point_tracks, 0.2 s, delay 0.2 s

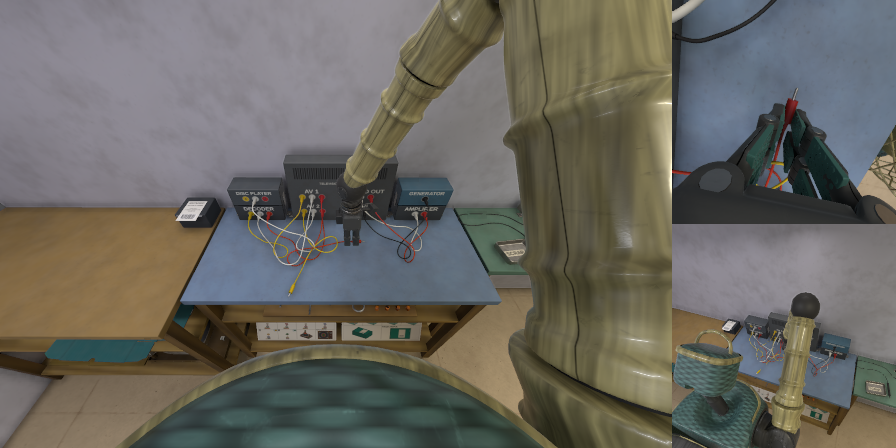R 54 54 789, 5 69 72, 0 72 -69, 11. Base. Head 0 46. Camera 677, 0 -70 -72
0: (350.5, 213.7, 0.702)
1: (350.2, 235.0, 0.800)
2: (350.6, 241.7, 0.778)
base: (0.000, 0.000, 0.000)
head: (-0.003, 0.801)

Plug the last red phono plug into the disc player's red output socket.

0: (348.5, 212.2, 0.639)
1: (346.7, 236.6, 0.733)
2: (350.0, 240.7, 0.721)
